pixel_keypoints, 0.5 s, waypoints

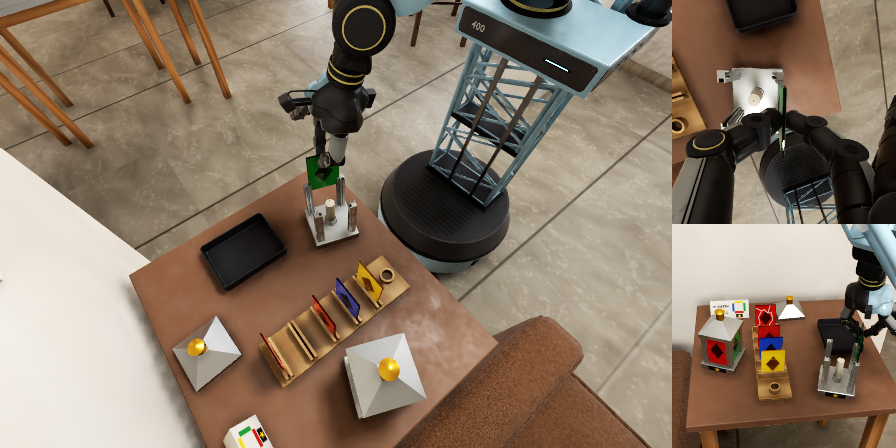R -26 -143 652, -22 48 85, -30 -86 41, 0, tips 0 -13 176, 30 111 168, 0 9 178, -30 115 166. Camera 718, -2 -50 -87

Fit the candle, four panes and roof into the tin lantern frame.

R497371607488433592485422591t500503499i500506495m500495498r500502498
